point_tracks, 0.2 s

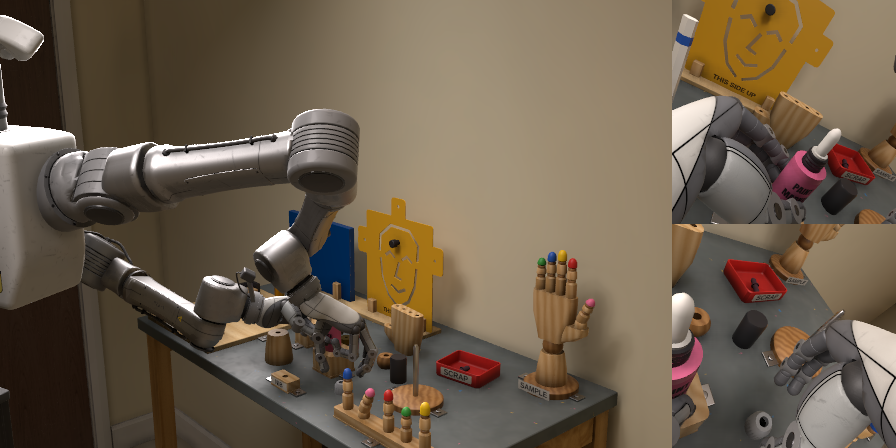R 13 259 1555, 2 97 25, 98 3 -22, 50, tips 13 18 134, 26 84 135, 7 84 135, -11 44 71. L -10 215 1651, 76 53 -39, -56 22 -80, 24, tips 15 -28 134, 22 -68 134, 6 -68 135, -11 -47 60. Base. Camera 1521, -2 -97 -25
0: (340.9, 302.9, 1.525)
1: (323.5, 363.4, 1.562)
2: (361.0, 366.1, 1.547)
3: (0.013, 0.018, 0.134)
4: (0.026, 0.084, 0.135)
5: (0.007, 0.084, 0.135)
6: (-0.011, 0.044, 0.071)
10: (284.7, 298.7, 1.698)
11: (323.4, 337.2, 1.634)
12: (336.4, 329.8, 1.669)
13: (0.015, -0.028, 0.134)
14: (0.022, -0.068, 0.134)
15: (0.006, -0.068, 0.135)
16: (-0.011, -0.047, 0.060)
base: (0.000, 0.000, 0.000)

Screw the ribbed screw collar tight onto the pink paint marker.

0: (340.5, 304.9, 1.526)
1: (325.2, 365.4, 1.564)
2: (358.5, 367.8, 1.550)
3: (0.014, 0.024, 0.134)
4: (0.026, 0.080, 0.135)
5: (0.007, 0.079, 0.135)
10: (284.6, 299.1, 1.697)
11: (325.7, 336.1, 1.639)
12: (334.1, 331.3, 1.662)
13: (0.015, -0.075, 0.112)
14: (0.022, -0.044, 0.124)
15: (0.006, -0.049, 0.126)
